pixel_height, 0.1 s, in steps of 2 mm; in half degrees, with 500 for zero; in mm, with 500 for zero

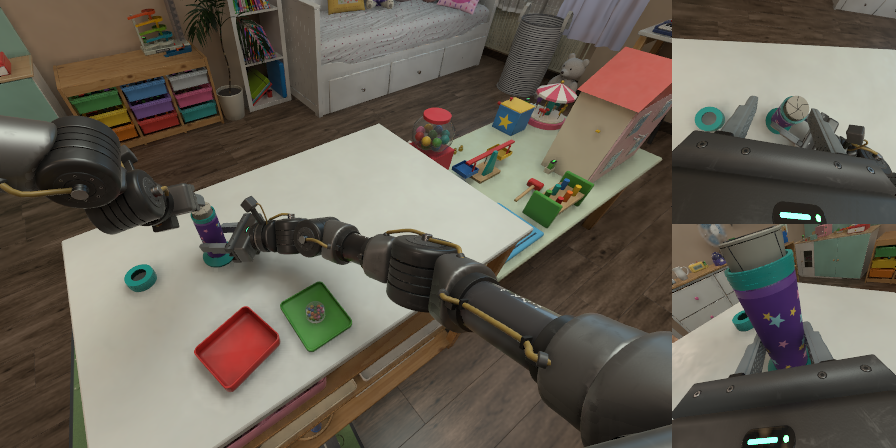R -292 582 503, -95 24 18, 18 0 98, 49. L -310 448 472, -12 70 70, 96 -8 25, 70. Camera 1426, 0 73 69, 100 0 0

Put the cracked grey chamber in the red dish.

R211237422500500500487 L186202491507516507500
